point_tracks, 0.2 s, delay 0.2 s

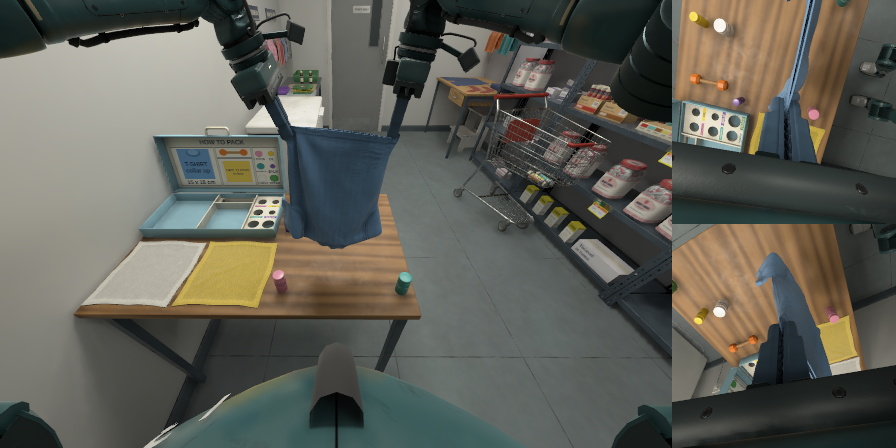R 118 -192 460, -13 74 66, -21 63 -75, 2. L -101 -191 456, 31 61 73, 0 77 -64, 3. Base. Head 0 42. Camera 609, 0 -74 -67
0: (413.8, 57.8, 0.381)
1: (392.6, 127.8, 0.469)
2: (392.4, 131.2, 0.452)
10: (251.2, 62.3, 0.369)
11: (284.6, 132.0, 0.449)
12: (286.3, 126.4, 0.464)
base: (0.000, 0.000, 0.000)
head: (0.002, 0.732)

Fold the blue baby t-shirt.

0: (413.9, 57.6, 0.381)
1: (392.7, 127.8, 0.467)
2: (392.5, 130.9, 0.452)
10: (251.1, 62.2, 0.369)
11: (284.4, 132.2, 0.448)
12: (286.2, 126.0, 0.464)
base: (0.011, 0.000, 0.000)
